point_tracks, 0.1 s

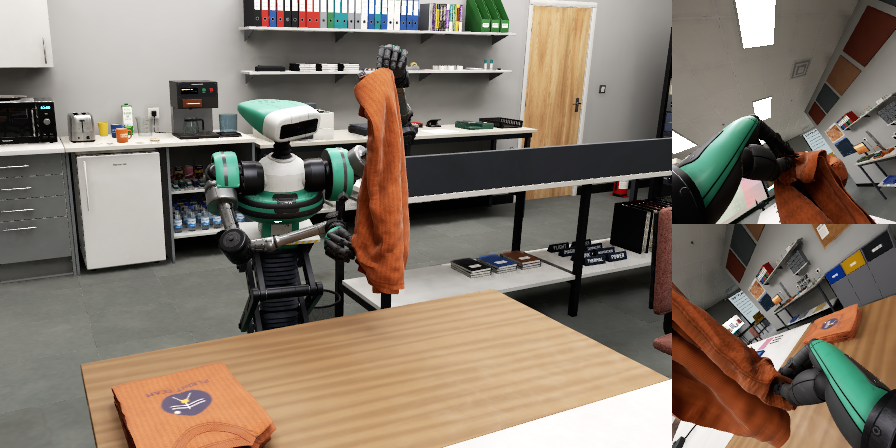R 50 68 1823, 64 38 -66, -74 8 -67, 0, tips 15 37 125, 21 51 126, 3 51 126, -12 46 122, -27 49 109. L 120 -399 1670, -19 56 -81, 6 83 56, 1, tips 14 -41 124, 22 -55 127, 4 -60 123, -12 -54 120, -28 -52 109. Base. Camera 819, 1 -97 -26
0: (325.8, 230.7, 1.903)
1: (355.3, 246.8, 1.830)
2: (350.2, 247.6, 1.817)
3: (0.015, 0.037, 0.125)
4: (0.021, 0.051, 0.126)
5: (0.003, 0.051, 0.126)
6: (-0.012, 0.046, 0.122)
7: (-0.027, 0.049, 0.109)
10: (387.1, 52.6, 1.767)
11: (381.5, 72.5, 1.676)
12: (381.3, 64.8, 1.664)
13: (0.014, -0.041, 0.124)
14: (0.022, -0.055, 0.127)
15: (0.004, -0.060, 0.123)
16: (-0.012, -0.054, 0.120)
17: (-0.028, -0.052, 0.109)
base: (0.000, 0.000, 0.000)

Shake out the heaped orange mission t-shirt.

0: (319.1, 222.5, 1.886)
1: (348.7, 240.0, 1.816)
2: (343.8, 240.1, 1.802)
3: (0.020, 0.078, 0.104)
4: (0.019, 0.027, 0.114)
5: (0.005, 0.039, 0.120)
7: (-0.027, 0.050, 0.109)
10: (390.1, 56.4, 1.776)
11: (385.8, 77.1, 1.686)
12: (385.8, 69.8, 1.675)
13: (0.020, -0.077, 0.105)
14: (0.018, -0.027, 0.114)
15: (0.005, -0.056, 0.122)
